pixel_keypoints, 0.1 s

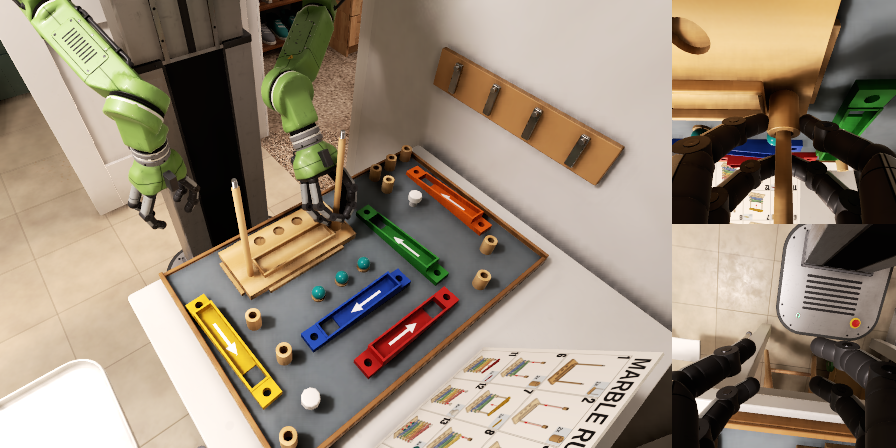R -330 -29 825, -13 59 80, 67 -54 51, 44, tips 18 -30 147, 18 30 147, -18 30 147, -18 -30 147. L 6 -17 829, 37 89 27, 78 -46 42, 21, tips 18 18 146, 18 -19 147, -18 -7 143, -18 7 143. Base. Camera 1446, 6 -65 -76

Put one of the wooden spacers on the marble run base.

R321414500319490498348464502t500500500i500500500m500500500r500500500 L479402500511478501493494498t500502500i500498500m500497500r500503500 B500500500
